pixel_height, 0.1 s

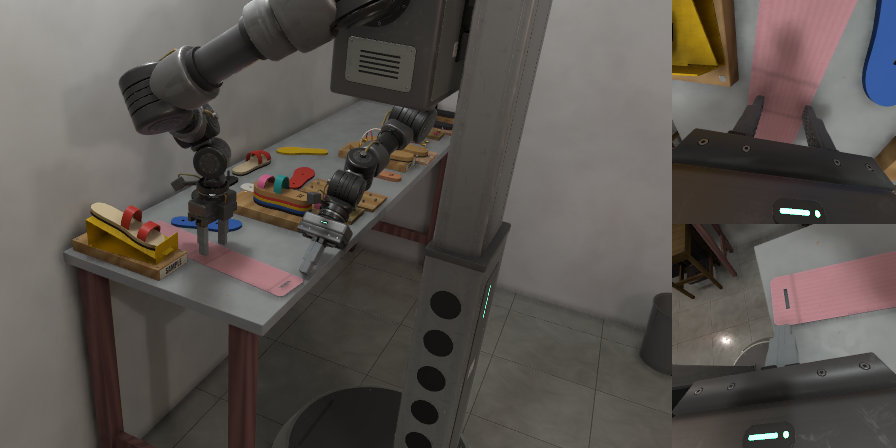R -10 672 1133, -38 67 -64, -86 0 51, 0. L -224 667 1202, 0 100 0, 50 0 86, 54. Base. Camera 690, 4 44 90, 100 -8 0

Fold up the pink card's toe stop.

R305268018500500500501 L212248011500500500494
